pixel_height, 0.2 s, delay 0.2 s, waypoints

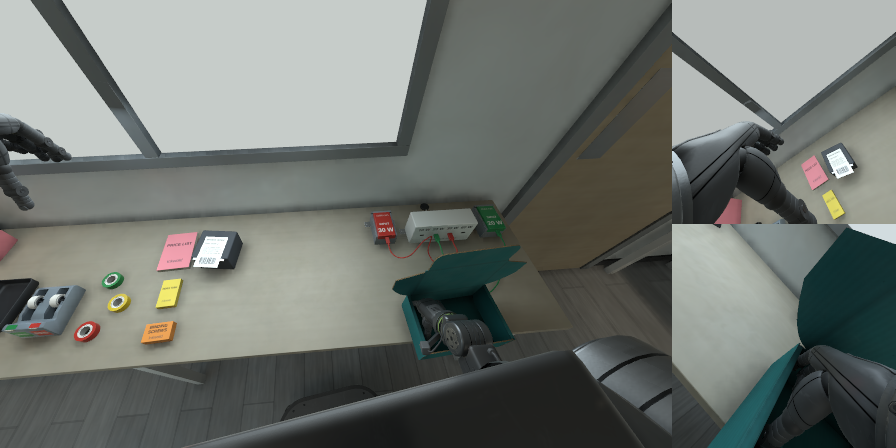R 237 725 222, 1 100 -1, -23 1 97, 61, tips 13 -11 103, 13 89 104, 5 36 62, -8 34 55, -18 33 50. L -403 233 264, 0 100 0, 21 0 -98, 81, tips 13 10 103, 18 -89 104, 3 -90 105, -11 -90 102, -24 -88 86. Base. Head -12 52. Camera 772, 0 79 61, 100 0 0

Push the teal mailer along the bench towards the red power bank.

R396308047500498500499t500501500i500499500m500500500r500500499l500500500 L043175540 B500500500 E499500
